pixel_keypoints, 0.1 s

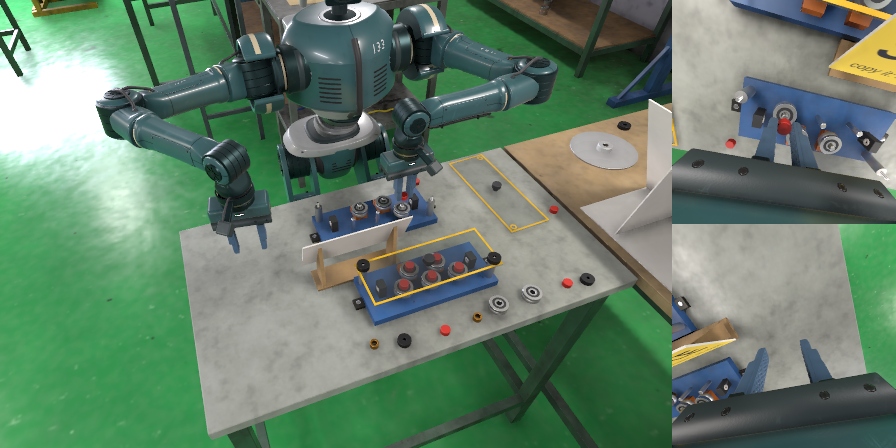R -175 41 891, 5 70 71, -98 15 -8, 45. L 161 -73 1040, 4 69 73, -94 27 -20, 19. Base. Camera 1656, -3 -69 -72

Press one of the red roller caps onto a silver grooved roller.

R401464500 L570396507560459507572455505 B500500500
